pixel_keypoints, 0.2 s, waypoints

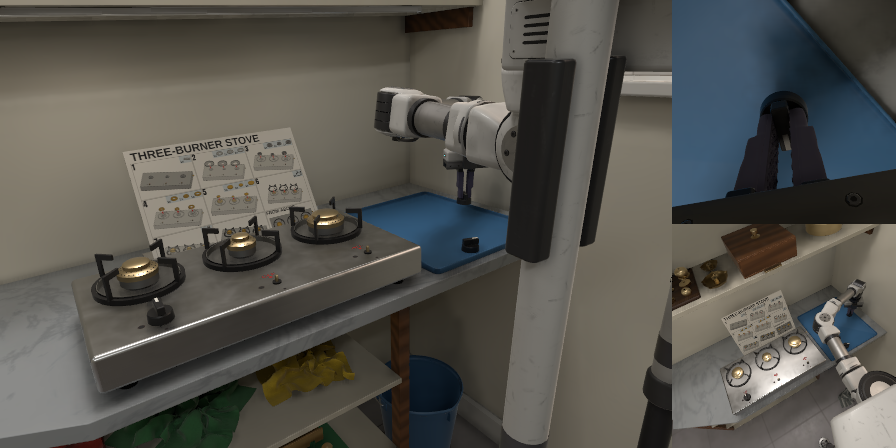R 349 -84 1258, 5 94 35, 100 -5 -1, 11. Base. Camera 1269, -6 -94 -35

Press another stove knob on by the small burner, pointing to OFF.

R618376444613446448621446444 B500500500
